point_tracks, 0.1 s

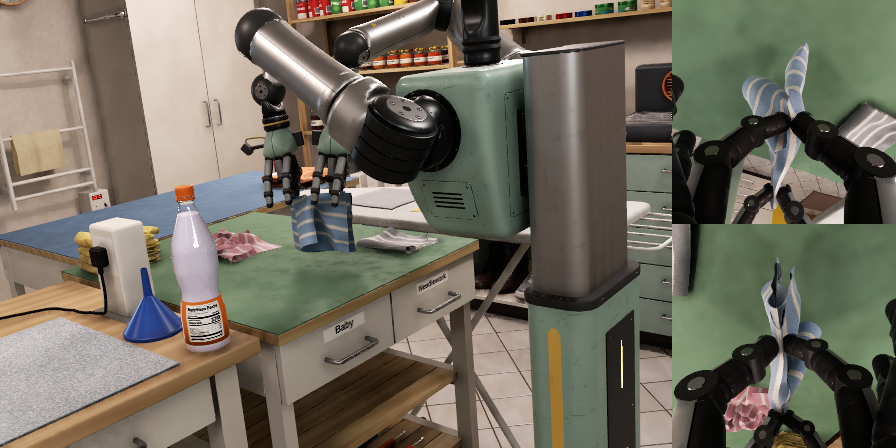R 2 -73 1596, -1 96 28, -33 26 -91, 0, tips 0 -13 144, 23 78 145, 0 5 147, -23 77 145. L -98 -72 1638, 22 96 19, 34 -26 90, 0, tips 0 14 144, 23 -77 145, 0 -3 144, -23 -77 145. Base. Camera 1347, -10 -97 -24
0: (336.6, 136.2, 1.562)
1: (337.3, 189.1, 1.605)
2: (334.3, 191.2, 1.586)
3: (0.000, -0.013, 0.144)
4: (0.023, 0.078, 0.145)
5: (0.000, 0.005, 0.147)
6: (-0.023, 0.077, 0.145)
10: (279.4, 139.4, 1.615)
11: (293.4, 190.2, 1.647)
12: (289.9, 192.2, 1.629)
13: (0.000, 0.014, 0.144)
14: (0.023, -0.077, 0.145)
15: (0.000, -0.003, 0.144)
16: (-0.023, -0.077, 0.145)
base: (0.000, 0.000, 0.000)

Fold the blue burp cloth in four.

0: (337.1, 132.7, 1.580)
1: (336.8, 185.2, 1.622)
2: (335.0, 187.1, 1.603)
3: (0.000, -0.002, 0.140)
5: (0.000, -0.012, 0.137)
6: (-0.023, 0.078, 0.145)
10: (276.8, 137.3, 1.613)
11: (290.5, 188.1, 1.648)
12: (288.2, 189.9, 1.629)
13: (0.000, 0.006, 0.141)
14: (0.023, -0.078, 0.145)
15: (0.000, 0.008, 0.139)
